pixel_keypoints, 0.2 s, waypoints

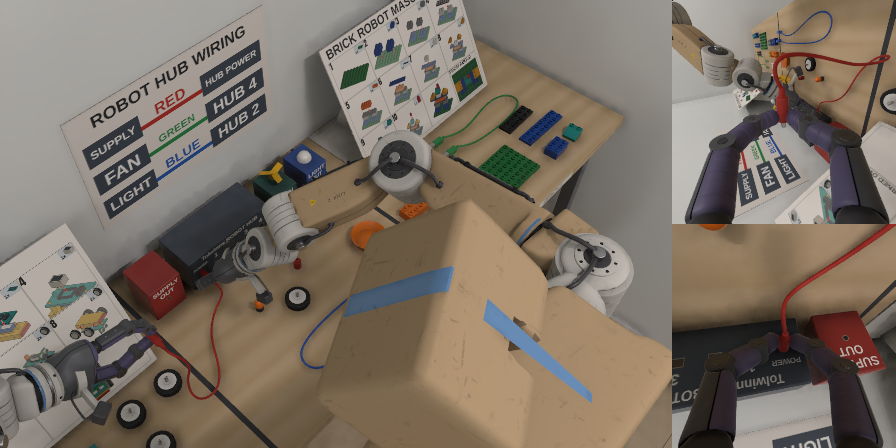R -234 98 1334, -56 27 79, -65 45 -61, 8, tips 0 -12 146, 0 13 147. L -275 164 1033, 62 -27 74, -30 78 54, 6, tips 0 11 146, 0 -12 146. Base. Camera 1152, -1 -62 -78

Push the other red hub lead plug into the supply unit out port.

R403556500382570501368585498t500495500i500505500 L236720500309675498311661501t500490496i500514494 B500500500
